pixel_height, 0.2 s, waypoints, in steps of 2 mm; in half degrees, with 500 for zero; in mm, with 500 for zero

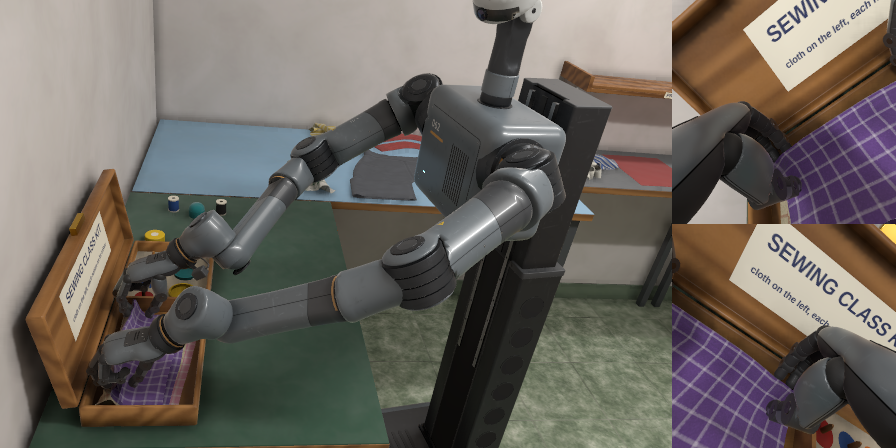R -309 772 953, -16 98 -8, -98 -17 -11, 25, tips 17 26 123, 25 68 125, 6 67 125, -13 41 66. L -284 772 764, -18 98 4, 98 18 11, 25, tips 17 -26 123, 25 -68 125, 6 -67 124, -13 -41 66. Camera 1625, 6 48 87, 99 -12 0

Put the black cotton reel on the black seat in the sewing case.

R138302435500500500505t500496500i500503500m500503500r500500499 L120369435499500499505t500503500i500496499m500497500r500500500
